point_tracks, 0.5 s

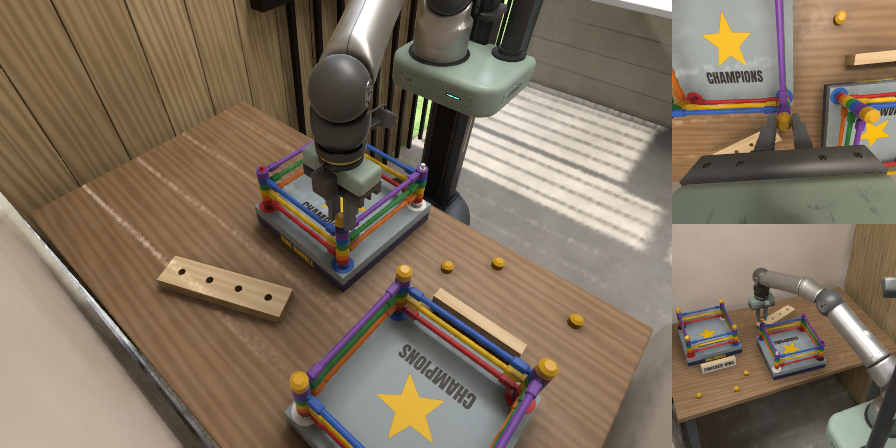R 10 -12 651, 2 67 74, 74 49 -46, 22. Base. Camera 654, -2 -67 -74
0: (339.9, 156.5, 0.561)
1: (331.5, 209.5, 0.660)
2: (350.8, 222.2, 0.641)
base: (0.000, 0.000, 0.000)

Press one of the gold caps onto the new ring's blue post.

0: (340.0, 163.0, 0.570)
1: (333.8, 215.9, 0.666)
2: (348.4, 225.5, 0.652)
